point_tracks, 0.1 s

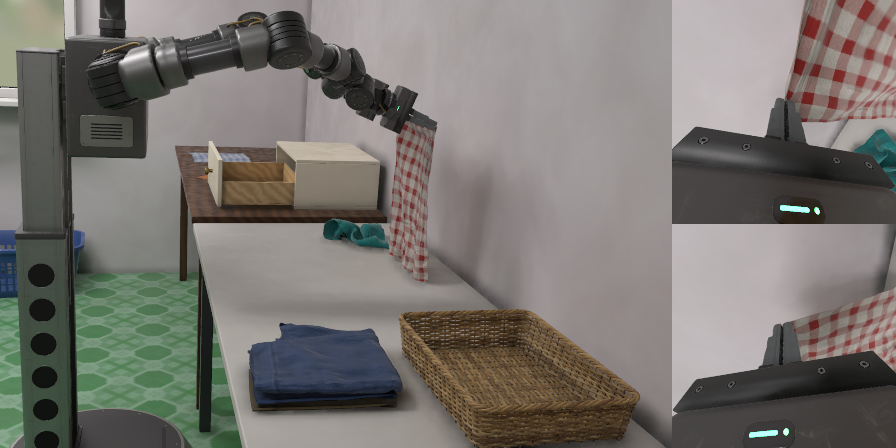R 244 -256 1982, 88 36 30, -41 90 15, 2. L 188 -320 2222, 89 36 29, -41 90 14, 3. Base. Camera 666, 6 -97 -24
0: (389.5, 104.7, 1.946)
1: (431.7, 119.6, 1.980)
2: (428.0, 127.4, 1.983)
10: (363.8, 95.0, 2.187)
11: (398.6, 115.5, 2.223)
12: (401.9, 108.3, 2.220)
base: (0.000, 0.000, 0.000)

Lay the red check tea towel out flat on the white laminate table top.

0: (382.1, 108.8, 1.945)
1: (424.2, 124.4, 1.979)
2: (420.3, 132.5, 1.982)
10: (357.4, 98.6, 2.184)
11: (391.8, 119.9, 2.222)
12: (395.3, 112.6, 2.219)
